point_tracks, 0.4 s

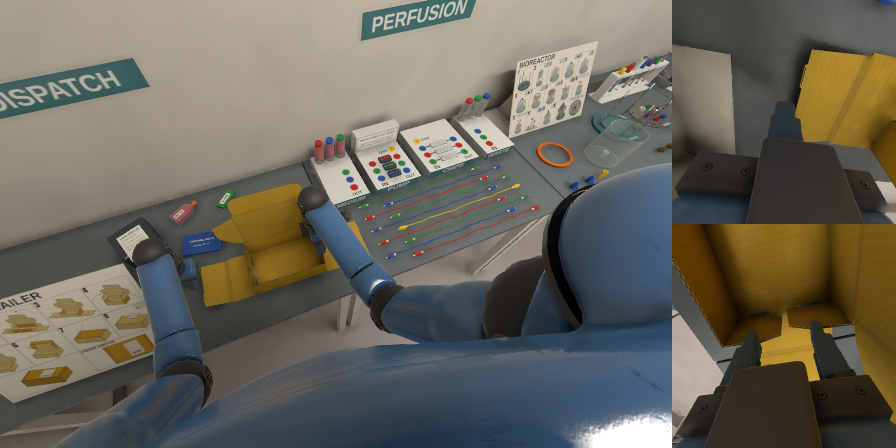R -58 56 904, 0 51 86, -32 -81 49, 59. L -434 184 864, 0 51 86, 95 -27 17, 0. Base. Camera 1668, 0 -52 -86
0: (314.4, 220.9, 0.801)
1: (320.6, 251.3, 0.885)
2: (313.4, 230.2, 0.924)
10: (172.7, 268.9, 0.760)
11: (195.4, 282.6, 0.865)
12: (188.6, 284.6, 0.862)
base: (0.000, 0.000, 0.000)

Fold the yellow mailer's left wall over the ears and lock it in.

0: (314.7, 222.4, 0.806)
1: (320.9, 252.6, 0.889)
2: (313.6, 231.5, 0.928)
10: (179.7, 271.6, 0.787)
11: (200.8, 284.8, 0.891)
12: (194.2, 286.9, 0.888)
